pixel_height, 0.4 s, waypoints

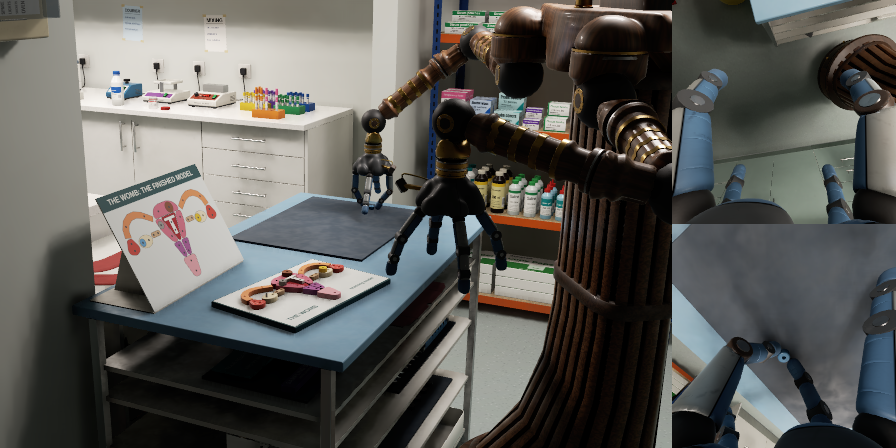R 128 747 2743, 0 100 0, -98 0 20, 20, tips 0 -20 179, 143 0 160, 0 20 179, -142 0 161. L 221 539 1536, 0 100 0, -16 0 99, 195, tips 0 110 179, 110 0 179, 0 -110 179, -110 0 179. Base. Camera 774, 0 29 96, 100 -1 0

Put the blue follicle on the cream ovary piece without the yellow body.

R371203026500499499480t500505498i495500504m500493497r503500503 L446264235500498500500 B501500500
